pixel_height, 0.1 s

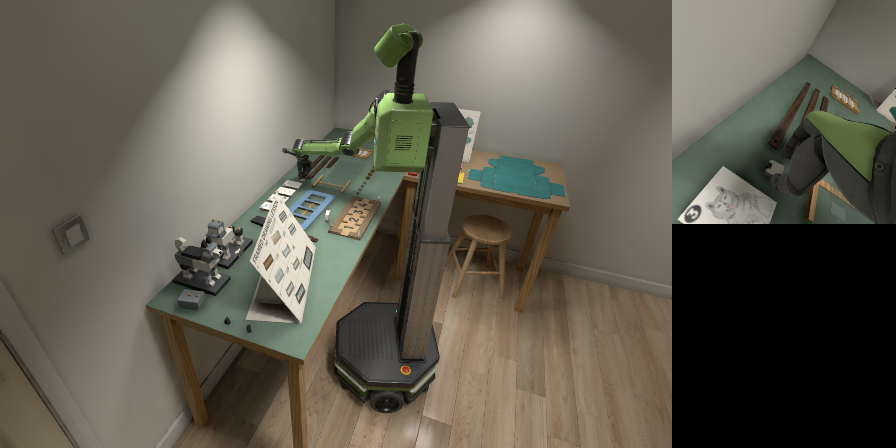R -163 1030 1949, -10 99 -6, 29 9 95, 16, tips 15 25 124, 15 68 125, 6 43 74, -10 40 66. Base. Camera 1072, 1 57 82, 100 -2 0

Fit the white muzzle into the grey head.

R302177026498500501501t500500500i500500500m500500499r500500500 B500500500
